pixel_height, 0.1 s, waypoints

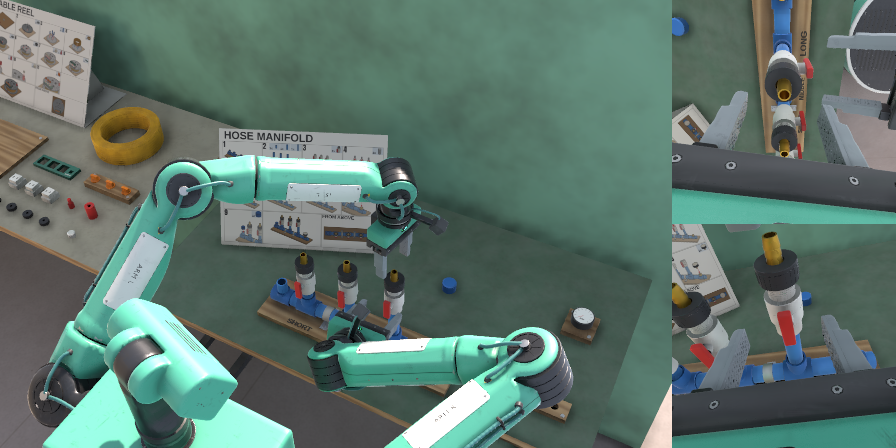R 31 1229 952, 45 34 82, 88 0 -48, 68. L 61 1138 1011, -1 100 0, -65 -1 -76, 66. Base. Camera 1443, -3 71 70, 100 5 0

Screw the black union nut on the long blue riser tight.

R378312214500500501500 L393261300500482500500 B500500500
